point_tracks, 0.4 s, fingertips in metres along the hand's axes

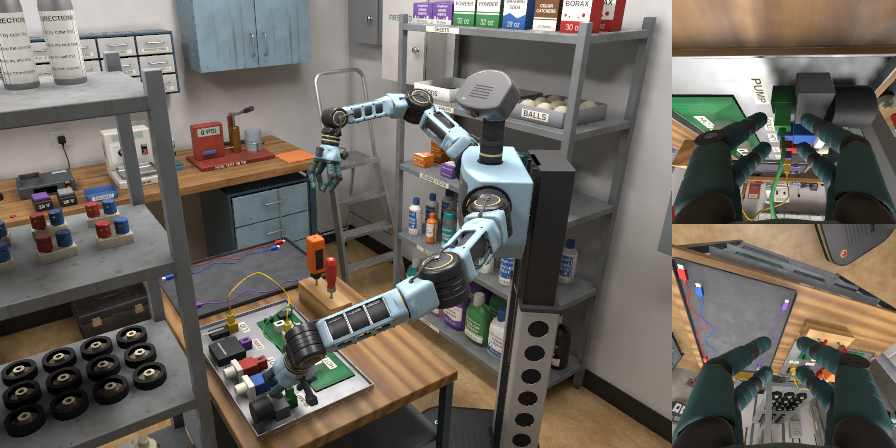R -43 -118 1731, -17 98 11, 74 20 -64, 25, tips 19 -21 131, 19 21 131, -19 21 131, -19 -21 131. L -110 358 1216, -23 57 79, -87 24 -43, 34, tips 18 25 131, 19 -25 131, -19 -22 131, -19 22 131. Base. Camera 884, -2 -91 -40
0: (328.0, 148.7, 1.718)
1: (316.5, 184.9, 1.746)
2: (326.8, 187.1, 1.717)
3 thumb: (0.019, -0.021, 0.131)
4 index: (0.019, 0.021, 0.131)
5 middle: (-0.019, 0.021, 0.131)
6 ring: (-0.019, -0.021, 0.131)
10: (295.4, 362.8, 1.121)
11: (275.0, 386.6, 1.204)
12: (296.7, 377.8, 1.227)
13 thumb: (0.018, 0.025, 0.131)
14 index: (0.019, -0.025, 0.131)
15 middle: (-0.019, -0.022, 0.131)
16 ring: (-0.019, 0.022, 0.131)
base: (0.000, 0.000, 0.000)

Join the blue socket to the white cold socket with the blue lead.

0: (328.2, 148.6, 1.719)
1: (316.9, 184.7, 1.748)
2: (327.1, 187.1, 1.719)
3 thumb: (0.019, -0.021, 0.132)
4 index: (0.019, 0.021, 0.132)
5 middle: (-0.019, 0.021, 0.132)
6 ring: (-0.019, -0.021, 0.132)
10: (300.8, 352.7, 1.075)
11: (279.6, 378.0, 1.158)
12: (301.3, 369.3, 1.181)
13 thumb: (0.018, 0.024, 0.131)
14 index: (0.019, -0.024, 0.132)
15 middle: (-0.019, -0.024, 0.131)
16 ring: (-0.019, 0.024, 0.131)
